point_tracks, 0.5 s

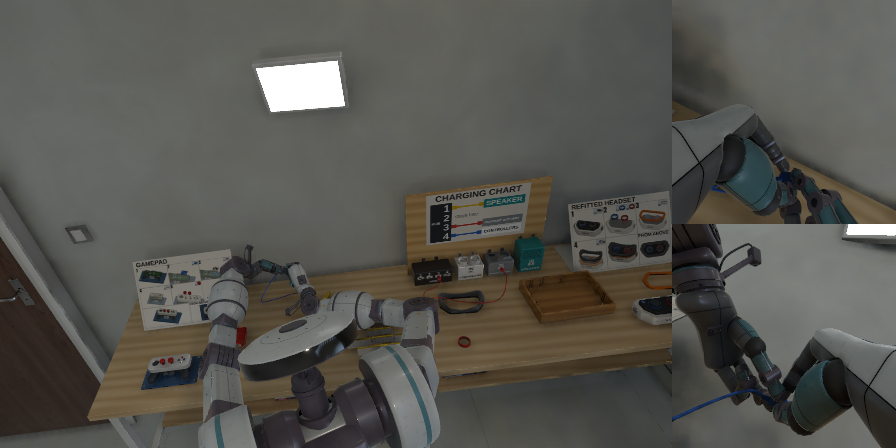R -201 202 1940, -36 -9 93, -14 -98 -15, 0, tips 21 45 153, 25 69 154, 9 56 78. L -226 203 1946, 92 25 30, 29 9 -95, 6, tips 22 -39 153, 24 -76 155, 9 -54 93. Base. Camera 2186, -12 -81 -57
0: (296.3, 275.3, 1.829)
1: (288.7, 272.0, 1.942)
2: (288.0, 267.5, 1.939)
3: (0.021, 0.045, 0.153)
4: (0.025, 0.069, 0.154)
5: (0.009, 0.056, 0.078)
10: (255.8, 263.6, 1.909)
11: (283.3, 270.4, 1.933)
12: (282.2, 269.3, 1.958)
13: (0.022, -0.039, 0.153)
14: (0.024, -0.076, 0.155)
15: (0.009, -0.054, 0.093)
base: (0.000, 0.000, 0.000)

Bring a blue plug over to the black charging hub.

0: (296.2, 275.3, 1.829)
1: (288.7, 272.0, 1.942)
2: (288.0, 267.5, 1.939)
3: (0.024, 0.058, 0.149)
4: (0.026, 0.057, 0.150)
10: (255.8, 263.5, 1.909)
11: (283.2, 270.2, 1.936)
12: (282.4, 269.4, 1.955)
13: (0.023, -0.059, 0.147)
14: (0.026, -0.056, 0.148)
15: (0.009, -0.053, 0.089)
